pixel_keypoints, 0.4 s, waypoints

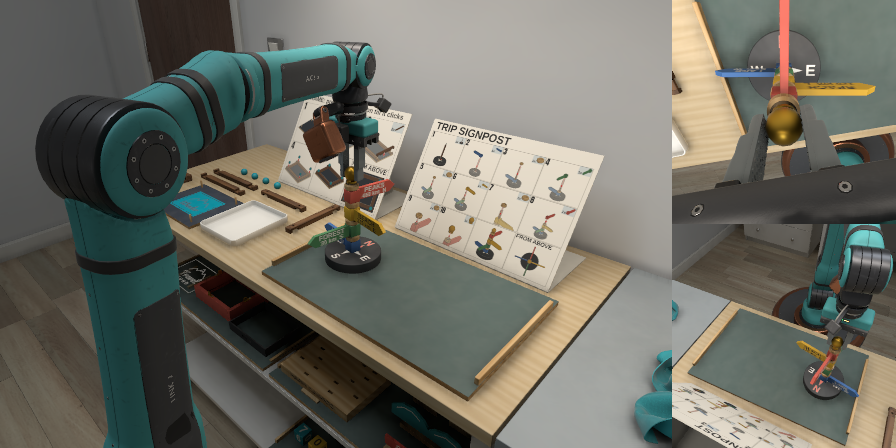R 34 -110 1047, 3 88 47, 72 30 -62, 30. Camera 624, -3 -88 -47

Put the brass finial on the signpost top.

R514341499515419500514428498
